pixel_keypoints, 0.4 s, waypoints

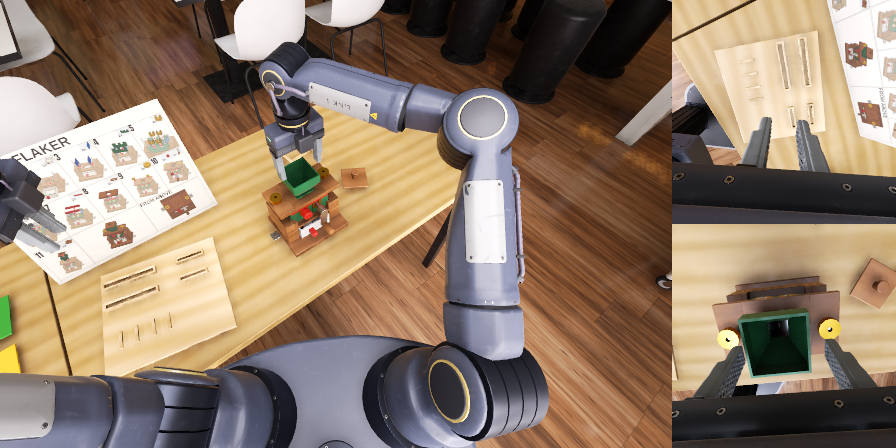R -81 -133 701, 0 53 85, 82 -49 30, 82. L -461 19 503, 0 53 85, -16 -84 53, 25. Base. Camera 733, 0 -54 -84

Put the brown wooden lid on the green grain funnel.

R488316546470391547510373531 L148447500 B500500500
